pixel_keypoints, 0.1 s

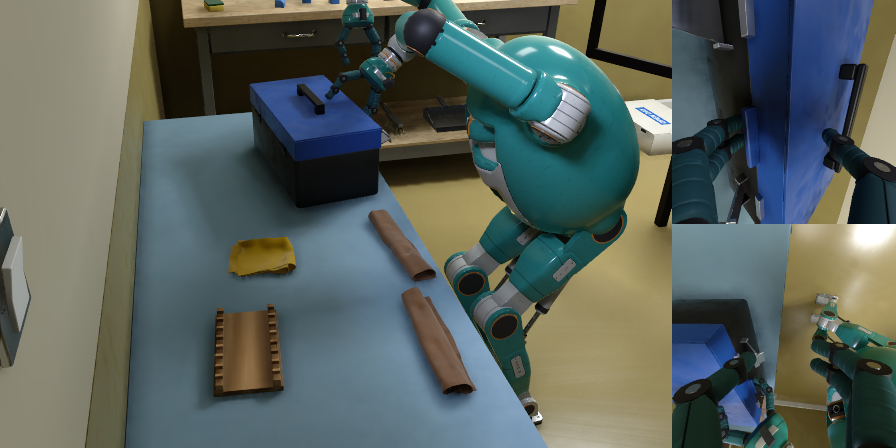R 65 -455 1924, 5 98 17, 93 -11 35, 60, tips 0 -40 146, 12 38 147, -12 37 147. L 21 -294 1744, -70 70 13, -64 -53 -56, 85, tips 0 51 146, 12 -50 147, -12 -50 147. Base. Camera 788, 0 -86 -51

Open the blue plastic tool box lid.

R520187500508255499536254501t500500500i500500500m500500500 L540270498492301497520342500t500500500i500500500m500500500 B500500500
